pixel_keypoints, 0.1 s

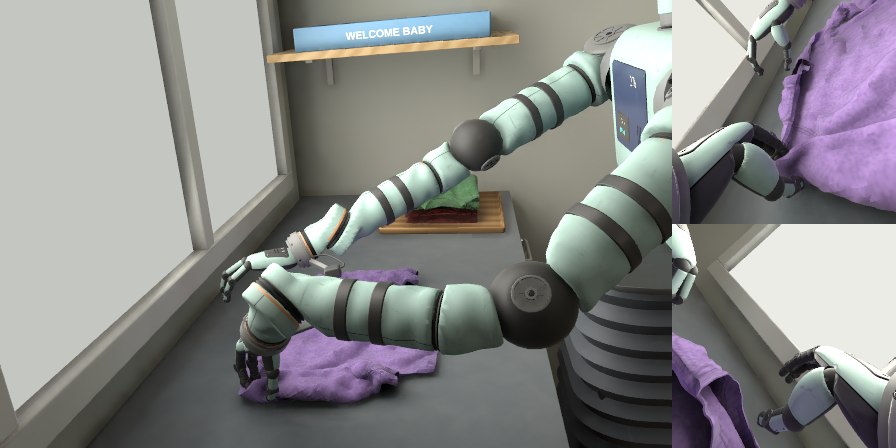R -156 133 1031, -44 88 18, -87 -37 -33, 49, tips 13 8 104, 18 70 105, 3 70 106. L -105 235 856, 9 94 32, 65 19 -74, 24, tips 13 -21 104, 17 -58 105, 4 -57 105. Base. Camera 1290, -9 -94 -32

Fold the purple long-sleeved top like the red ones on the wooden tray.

R438521500425621499391603501t500503500i500498500m500498500 L415631500436754498417733502t500502500i500497500m500498500 B500500500
